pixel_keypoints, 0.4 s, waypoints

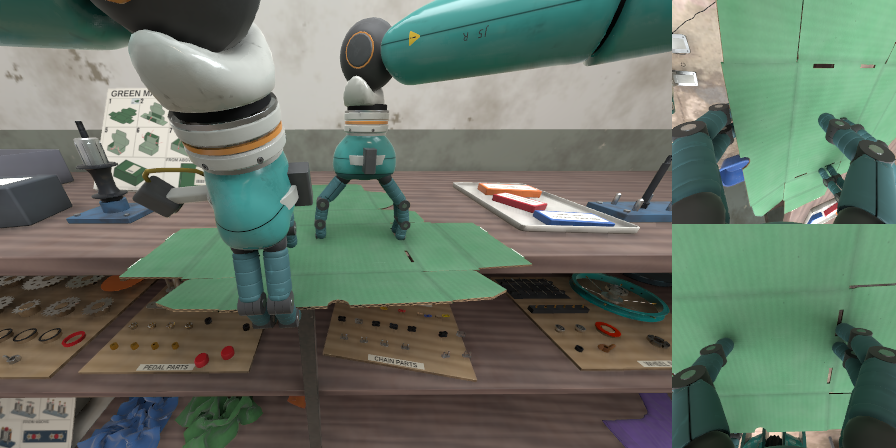R 41 9 372, 0 91 42, 100 -2 5, 113, tips 0 -66 145, 12 64 146, -12 64 147. L -57 53 254, 4 69 73, -5 -72 69, 79, tips 0 48 145, 12 -48 147, -12 -49 146. Base. Head 0 25. Camera 182, 0 -91 -42

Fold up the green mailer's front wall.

R525407515487518516562512509t500501501i500499501m500500500 L422331580453454533446530582t500500500i500502500m500503501 B500500500
